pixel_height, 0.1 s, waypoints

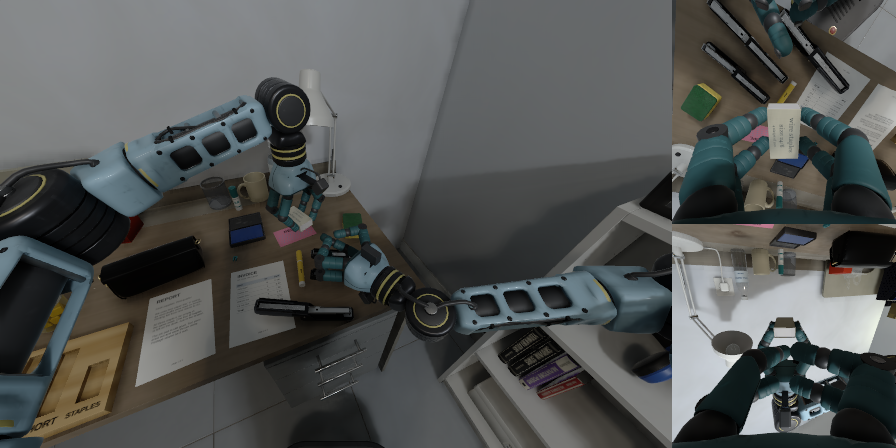R -19 326 316, -70 0 71, -71 0 -70, 0, tips 1 0 132, 19 13 106, -19 13 106, -19 -12 106. L -82 319 377, 0 100 0, -71 0 -70, 29, tips 19 22 131, 19 -23 131, -19 -22 131, -19 23 131. Base. Head 0 42. Camera 542, 0 67 74, 100 0 0

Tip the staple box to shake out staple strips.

R322236215499501499500t500500500i500500500m500500500r500500500 L297216223500500500485t500495499i500508498m500508498r500492498 B500500500 E500500
